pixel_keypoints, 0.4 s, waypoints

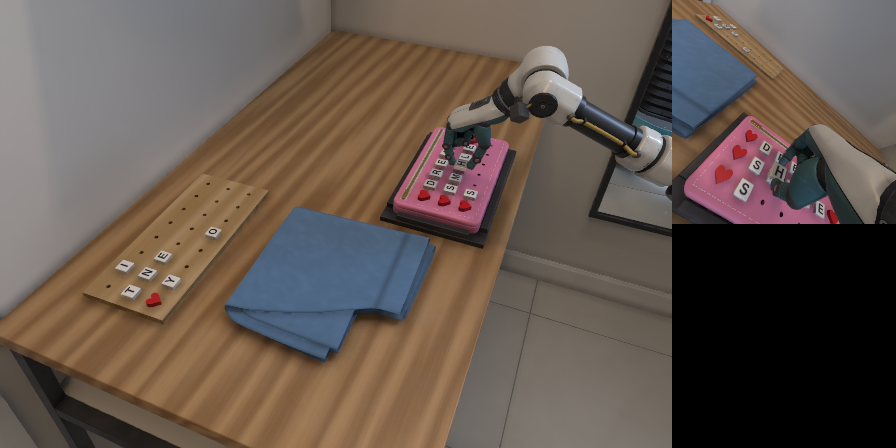R 241 -122 1077, -2 75 66, -92 -26 28, 11, tips 15 27 124, 15 62 126, 6 45 63, -10 42 56, -22 42 51. Base. Camera 710, 0 -76 -65

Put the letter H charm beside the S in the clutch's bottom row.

R632322503627407504617403501t501510497i501492498m500500500r500500500l501499501 B478514484
